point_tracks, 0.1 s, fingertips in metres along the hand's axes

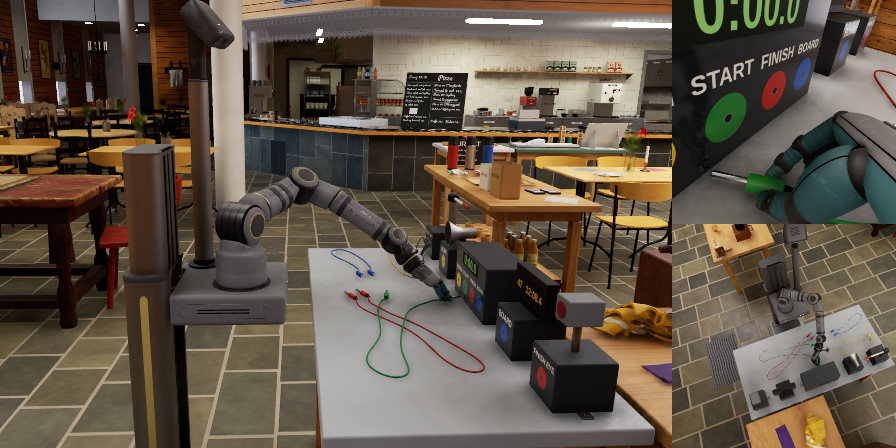R 308 208 1638, 54 77 34, 27 23 -94, 2, tips 13 28 104, 17 48 105, 6 37 58. Base. Camera 588, 2 -97 -23
0: (423.6, 265.1, 1.597)
1: (442.5, 295.5, 1.648)
2: (446.0, 298.2, 1.627)
3 thumb: (0.013, 0.028, 0.104)
4 index: (0.017, 0.048, 0.105)
5 middle: (0.006, 0.037, 0.058)
base: (0.000, 0.000, 0.000)

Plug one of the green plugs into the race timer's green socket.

0: (423.6, 265.3, 1.597)
1: (442.7, 295.8, 1.647)
2: (445.9, 298.3, 1.628)
3 thumb: (0.015, 0.046, 0.097)
4 index: (0.016, 0.030, 0.097)
5 middle: (0.006, 0.037, 0.055)
